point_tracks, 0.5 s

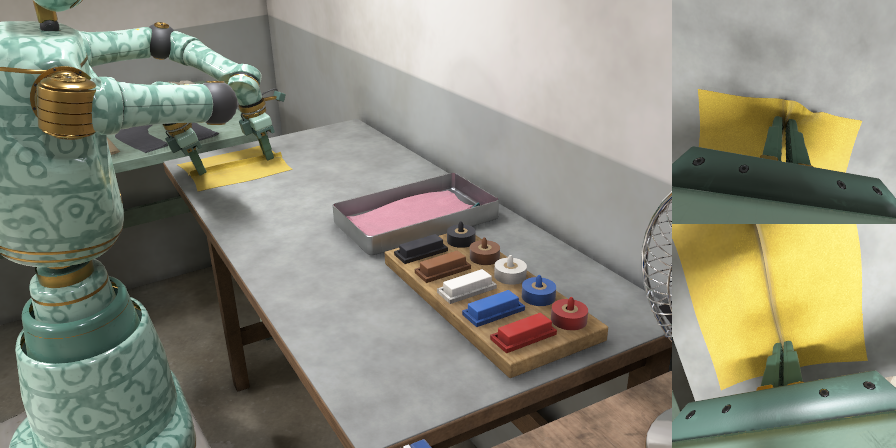R -351 -142 1826, 31 79 53, 41 39 -83, 2. L -182 -187 1887, 24 83 50, 40 39 -83, 7. Base. Camera 689, -8 -89 -45
0: (179.8, 128.4, 1.763)
1: (198.6, 166.8, 1.835)
2: (200.7, 169.6, 1.817)
10: (253.9, 112.5, 1.827)
11: (268.7, 154.8, 1.876)
12: (265.5, 151.7, 1.898)
base: (0.000, 0.000, 0.000)

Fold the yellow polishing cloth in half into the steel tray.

0: (178.9, 121.1, 1.753)
1: (197.6, 160.3, 1.824)
2: (199.7, 162.8, 1.807)
10: (253.0, 105.3, 1.817)
11: (267.6, 147.6, 1.869)
12: (265.0, 145.2, 1.887)
